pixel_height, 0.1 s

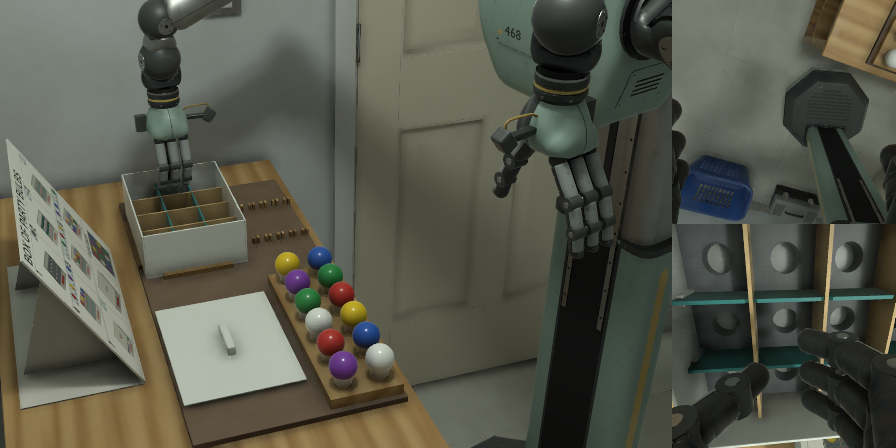R -316 885 1679, 3 100 -10, 39 -10 -92, 19, tips 0 -19 145, 23 18 146, 0 18 147, -23 18 146. L 248 567 990, 1 100 0, -55 0 84, 126, tips 0 76 145, 23 -74 147, 0 -74 147, -23 -74 147. Base. Camera 1014, 0 51 86, 100 0 0

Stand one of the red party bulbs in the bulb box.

R187182132503486501521t500488500i500512500m500512500r500512500 L545210447 B500500500
